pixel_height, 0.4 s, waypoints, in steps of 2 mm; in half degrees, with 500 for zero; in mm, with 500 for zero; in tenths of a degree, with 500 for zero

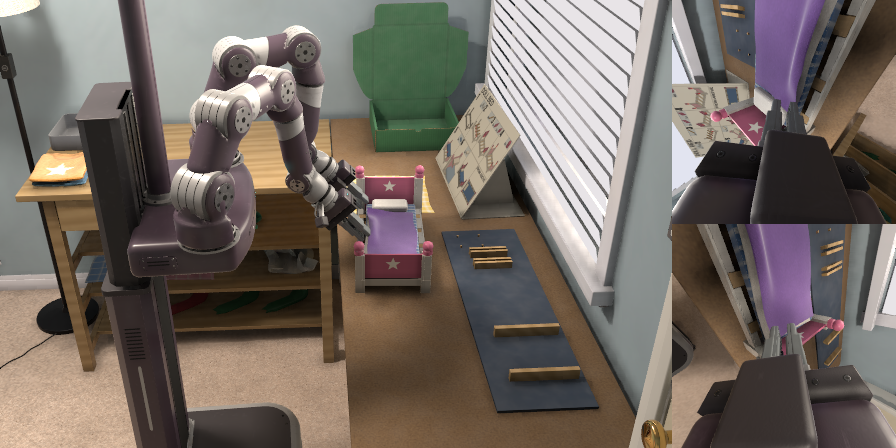R 49 981 1643, 68 74 1, 74 -68 -2, 11. L 50 982 1818, 68 73 8, -74 68 2, 11. Base. Camera 1876, -1 50 86, 100 2 0

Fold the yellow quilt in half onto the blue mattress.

R367210474529537518539 L365180474507496520539 B500500500
